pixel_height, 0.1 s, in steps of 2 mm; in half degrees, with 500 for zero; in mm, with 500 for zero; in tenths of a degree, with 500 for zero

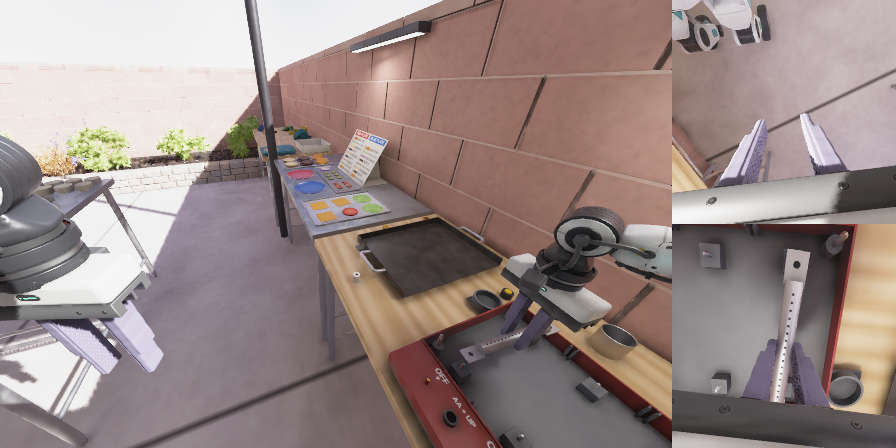R 366 437 269, 0 100 0, -27 1 96, 21. L -279 314 162, 0 100 0, -100 0 -3, 47. Base. Camera 1379, 0 52 85, 100 0 0

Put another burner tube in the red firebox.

R506338465500492500479 L129358532500500500500 B500500500
